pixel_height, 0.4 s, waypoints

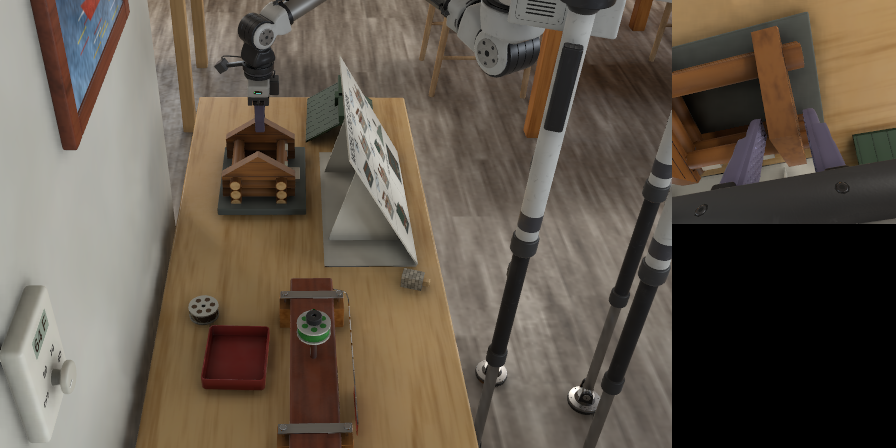R -148 973 1586, 0 100 0, -4 0 100, 37. Base. Camera 1094, 2 63 78, 100 -3 0

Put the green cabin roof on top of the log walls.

R259116132500500500506 B500500500
